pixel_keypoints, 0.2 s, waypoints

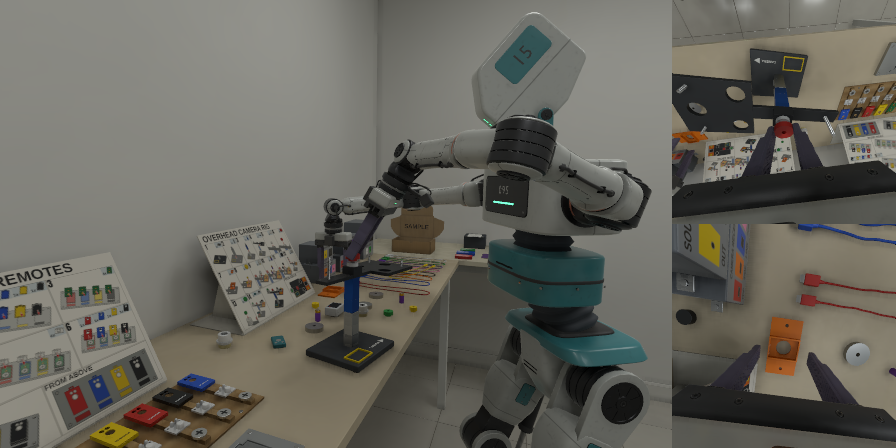R -9 194 1458, 0 99 12, 92 5 -40, 86. L 43 68 944, -48 84 24, -35 7 -93, 32. Base. Camera 429, 0 -99 -12

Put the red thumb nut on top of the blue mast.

R496529500485575499509579502 L542477500512544492521537507 B500500500
